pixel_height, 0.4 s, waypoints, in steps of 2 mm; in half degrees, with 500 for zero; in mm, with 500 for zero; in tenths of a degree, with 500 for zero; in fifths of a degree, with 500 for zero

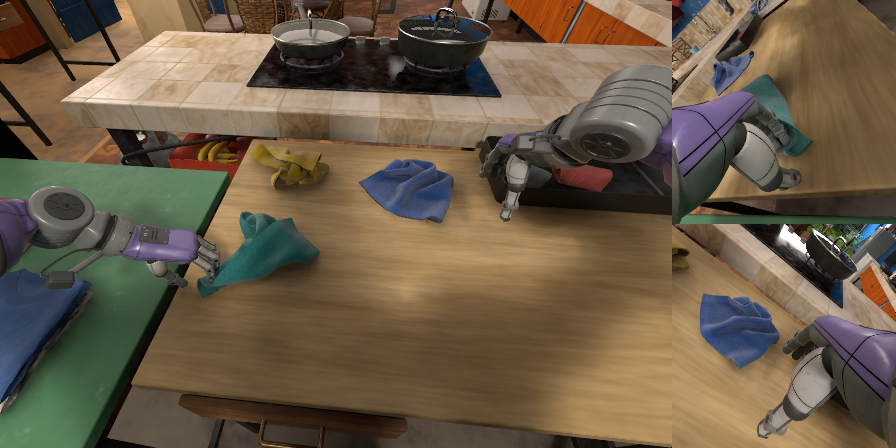R 276 344 378, 0 100 0, 6 0 100, 90, tips 15 -6 124, 21 99 126, 4 99 125, -13 100 122. L -265 485 291, 7 100 2, -96 8 -27, 34, tips 15 -22 125, 21 -71 125, 4 -72 125, -12 -72 121. Base. Head 0 49. Camera 1305, 0 75 66, 100 0 0

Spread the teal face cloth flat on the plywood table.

R495190481500500500499t500500500i500500500m500501500r500500500 L195278409500499501493t500494499i500504500m500505500r500505500 B500501500 E500500
